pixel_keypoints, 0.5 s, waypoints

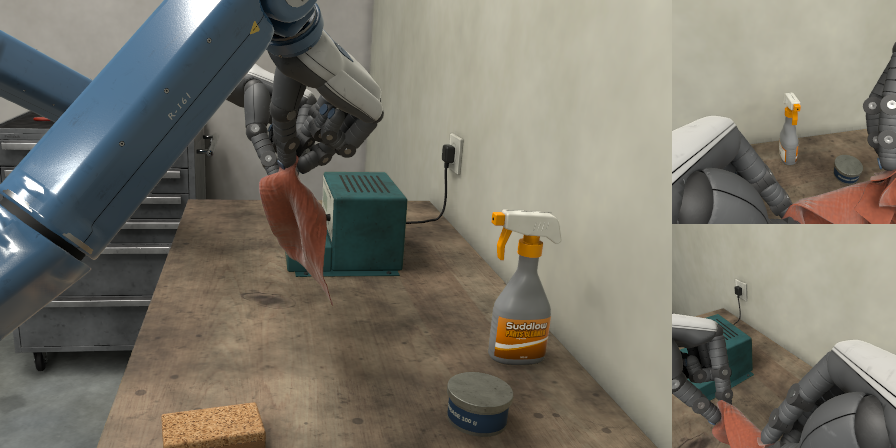R -49 -88 821, -32 70 64, 82 -14 56, 0, tips 21 56 177, 34 72 178, 9 76 178, -15 61 79, -31 59 72. L -74 -72 958, 7 95 -31, -99 2 -15, 0, tips 21 -56 177, 23 -75 179, 9 -64 89, -14 -61 80, -31 -59 72. Camera 469, 4 -95 -30

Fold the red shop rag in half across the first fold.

R490394511451467539466465536t502518494i498492498m499491496r501500500l501500500 L446218444439344486453345486t501482494i503519493m500500500r500500500l501500500
